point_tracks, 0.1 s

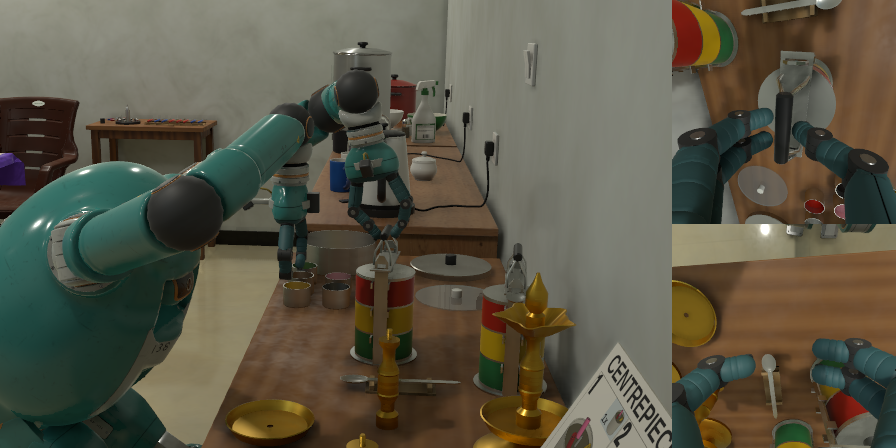R -72 79 1361, -1 97 22, 8 -22 97, 43, tips 0 -31 130, 12 29 130, -12 29 131. L 83 9 1445, 21 96 18, -96 17 23, 16, tips 0 16 145, 12 -17 146, -12 -17 146. Base. Camera 557, 1 -97 -23
0: (289.0, 198.9, 1.334)
1: (286.6, 278.8, 1.330)
2: (292.0, 267.6, 1.391)
3: (0.000, -0.031, 0.130)
4: (0.012, 0.029, 0.130)
5: (-0.012, 0.029, 0.131)
10: (369.7, 158.8, 1.424)
11: (373.8, 230.0, 1.449)
12: (394.5, 226.5, 1.441)
13: (0.000, 0.016, 0.145)
14: (0.012, -0.017, 0.146)
15: (-0.012, -0.017, 0.146)
base: (0.000, 0.000, 0.000)

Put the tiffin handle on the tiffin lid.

0: (289.0, 198.8, 1.334)
1: (286.6, 278.8, 1.330)
2: (292.0, 267.6, 1.391)
4: (0.012, 0.030, 0.130)
10: (369.5, 157.2, 1.424)
11: (369.6, 229.2, 1.451)
12: (398.3, 224.3, 1.439)
13: (0.000, 0.024, 0.146)
14: (0.012, -0.023, 0.147)
15: (-0.012, -0.023, 0.147)
